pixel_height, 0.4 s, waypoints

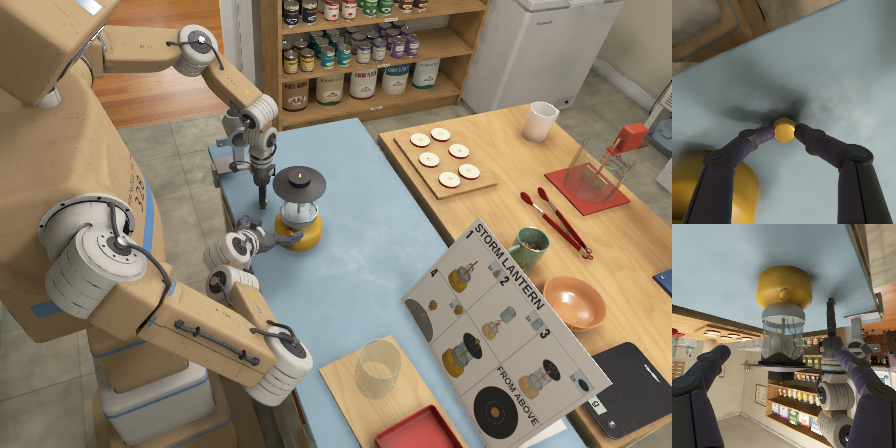R -80 880 771, 30 53 79, -93 0 36, 112, tips 0 -65 146, 0 64 146. L -132 1035 1007, 0 100 0, -7 0 100, 17, tips 0 18 144, 0 -16 145. Base. Camera 1059, 6 74 67, 100 -8 0

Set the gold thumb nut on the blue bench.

R273226179500500500499t500500500i500500500 L262200020500500499485t500474486i500539475 B500500500
